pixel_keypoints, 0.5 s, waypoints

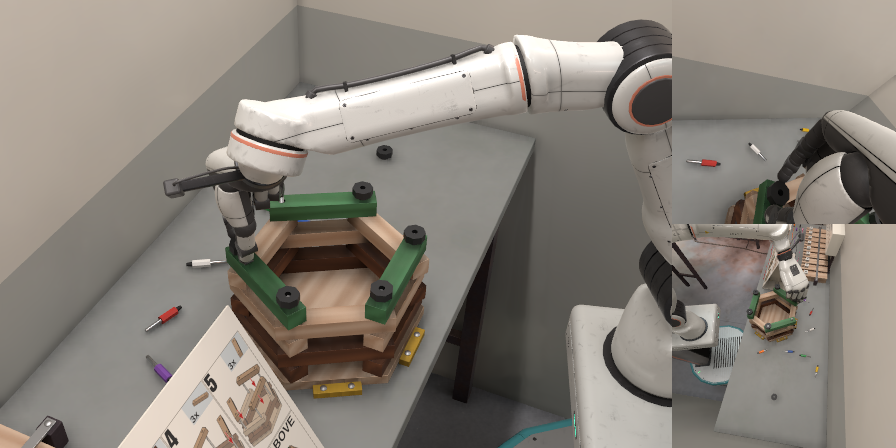R -137 21 1179, -1 76 65, -33 -62 71, 19, tips 19 38 176, 22 93 178, 9 64 89, -14 61 79, -31 60 72. Base. Camera 969, 0 -76 -65

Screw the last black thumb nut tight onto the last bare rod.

R405379498415498495407468500t502495500i500507499m499498513r500494509l501496510 B500500500
